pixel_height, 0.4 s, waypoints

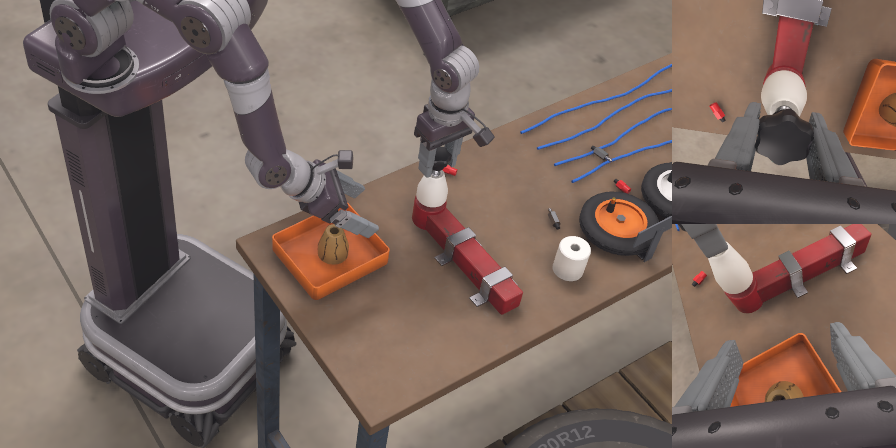R 105 1320 1200, 73 66 18, 24 1 -97, 86. L 246 1307 1310, -1 100 1, -85 0 -53, 45. Base. Camera 1461, 3 75 66, 100 -5 0

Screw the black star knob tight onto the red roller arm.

R361209142 L435167140500500500490 B500500500
